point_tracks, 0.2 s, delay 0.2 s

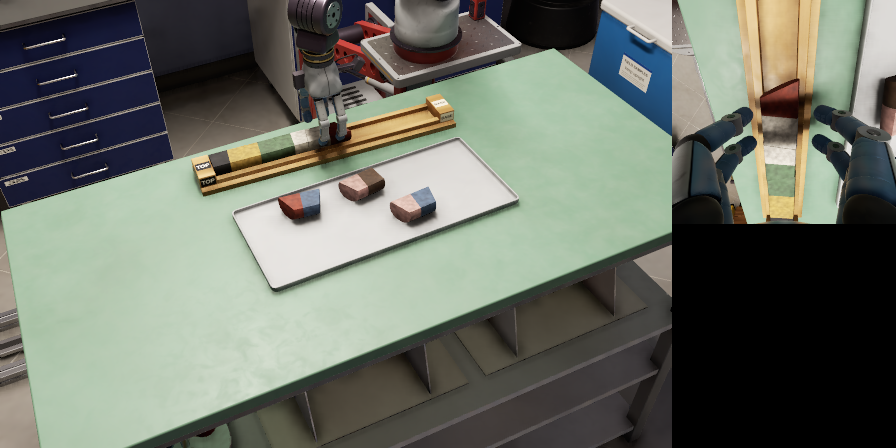R -25 -200 1494, 5 72 69, 38 62 -68, 65, tips 19 -41 146, 18 40 146, -18 40 146, -18 -41 146. Camera 945, -4 -73 -69
0: (318.9, 72.8, 1.412)
1: (315.2, 113.2, 1.523)
2: (330.5, 135.5, 1.465)
3: (0.019, -0.041, 0.146)
4: (0.018, 0.040, 0.146)
5: (-0.018, 0.040, 0.146)
6: (-0.018, -0.041, 0.146)

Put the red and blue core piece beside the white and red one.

0: (310.6, 84.5, 1.344)
1: (308.0, 125.7, 1.456)
2: (322.4, 150.0, 1.397)
4: (0.018, 0.041, 0.146)
5: (-0.018, 0.041, 0.146)
